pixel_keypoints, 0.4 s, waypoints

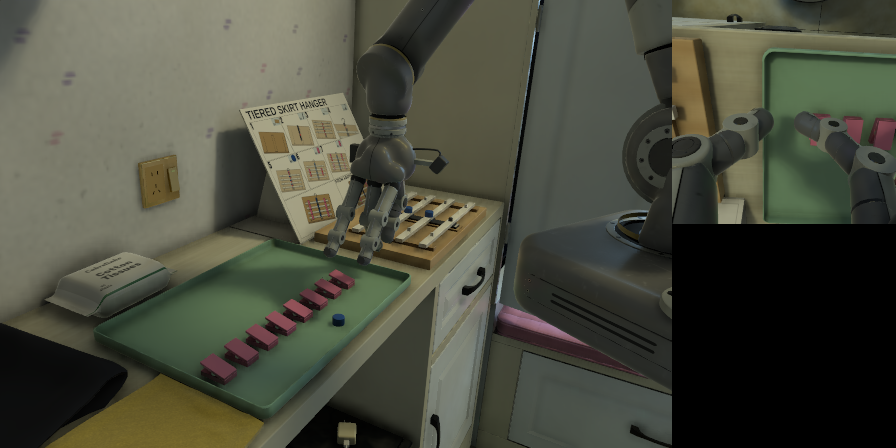R 79 19 903, -2 94 35, -51 30 -81, 17, tips 0 -21 176, 30 124 157, 0 19 178, -30 122 160. Base. Camera 418, 2 -94 -34

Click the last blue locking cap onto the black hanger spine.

R508457341512565354499581343t500500499i500500500m500500500r500504497 B500500500
